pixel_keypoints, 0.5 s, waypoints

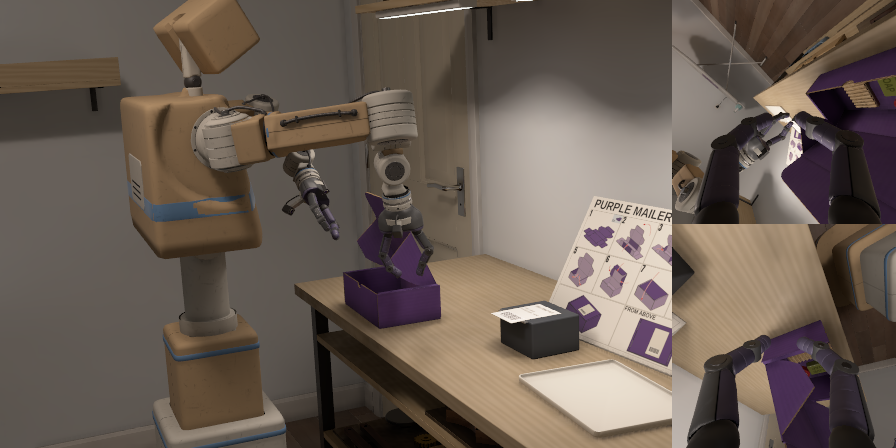R 153 97 1903, 17 91 38, -97 9 23, 30, tips 0 -24 146, 0 23 147. L -13 13 2044, 33 71 -62, 46 45 77, 26, tips 0 22 146, 0 -21 147. Base. Camera 1458, -6 -98 -19

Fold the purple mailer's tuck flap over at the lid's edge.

R586489516600566515581574496i500500500 L488429495510474481490465487t500501500i500500500 B500500499
